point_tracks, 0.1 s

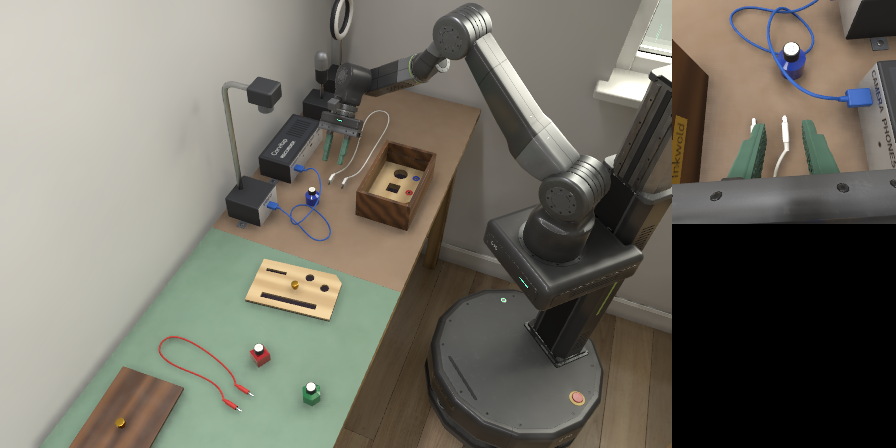R -8 -182 1604, -24 95 19, -92 -28 26, 34. Base. Camera 1133, 0 -68 -74
0: (342.4, 115.0, 1.581)
1: (341.1, 160.1, 1.597)
2: (323.2, 155.2, 1.611)
base: (0.000, 0.000, 0.000)

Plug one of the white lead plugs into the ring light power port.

0: (345.8, 118.1, 1.582)
1: (339.9, 162.0, 1.602)
2: (327.7, 158.1, 1.610)
